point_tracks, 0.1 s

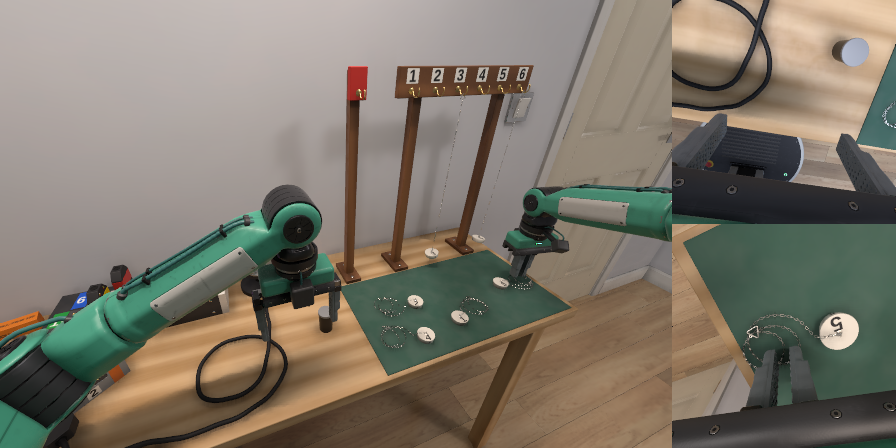R 494 129 783, 0 87 49, -99 8 -14, 12. L -62 170 500, 0 87 49, 94 -17 30, 110. Camera 526, 0 -87 -49
0: (532.3, 232.8, 0.723)
1: (522.5, 269.9, 0.785)
2: (511.8, 271.1, 0.780)
10: (294.6, 265.9, 0.441)
11: (334.5, 311.5, 0.520)
12: (261.2, 331.9, 0.480)

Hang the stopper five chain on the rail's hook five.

0: (531.9, 234.4, 0.724)
1: (522.8, 271.5, 0.785)
2: (511.7, 272.4, 0.782)
10: (294.6, 266.0, 0.441)
11: (334.5, 311.5, 0.519)
12: (261.2, 331.9, 0.480)
